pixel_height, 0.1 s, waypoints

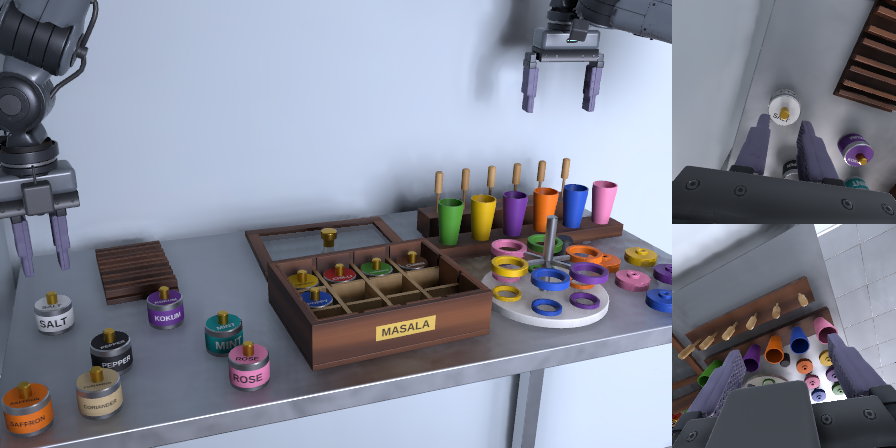R 376 262 1198, 0 100 0, 100 0 8, 94. L -367 384 826, 0 100 0, 88 0 48, 32. Base. Camera 479, 0 37 93, 100 0 0

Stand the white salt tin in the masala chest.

R558103217 L048281066500500500496 B501500500
